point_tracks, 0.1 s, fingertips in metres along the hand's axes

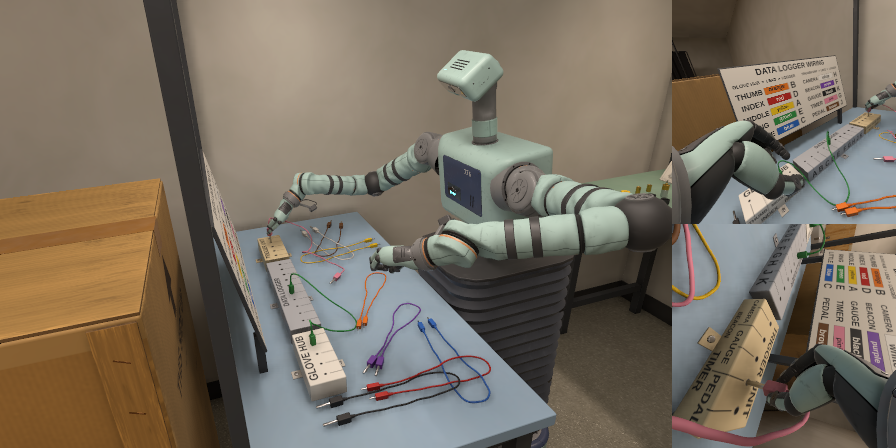R -227 22 1533, -60 65 47, -26 39 -88, 3, tips 14 28 105, 14 50 105, 6 38 53. L 103 96 960, -16 47 87, 99 13 11, 14, tips 13 -20 104, 13 -58 105, 5 -36 62. Base. Camera 1535, -5 -91 -40
0: (288.3, 206.1, 1.477)
1: (270.3, 228.0, 1.543)
2: (267.7, 230.7, 1.522)
3 thumb: (0.014, 0.028, 0.105)
4 index: (0.014, 0.050, 0.105)
5 middle: (0.006, 0.038, 0.053)
10: (398.2, 243.4, 0.856)
11: (390.3, 268.5, 0.962)
12: (374.9, 266.7, 0.958)
13 thumb: (0.013, -0.020, 0.104)
14 index: (0.013, -0.058, 0.105)
15 middle: (0.005, -0.036, 0.062)
base: (0.000, 0.000, 0.000)

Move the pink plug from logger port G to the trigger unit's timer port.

0: (288.1, 207.2, 1.478)
1: (269.9, 229.1, 1.543)
2: (267.7, 231.5, 1.525)
3 thumb: (0.017, 0.050, 0.096)
4 index: (0.017, 0.029, 0.095)
10: (398.2, 243.4, 0.856)
11: (390.3, 268.6, 0.962)
12: (374.8, 266.7, 0.958)
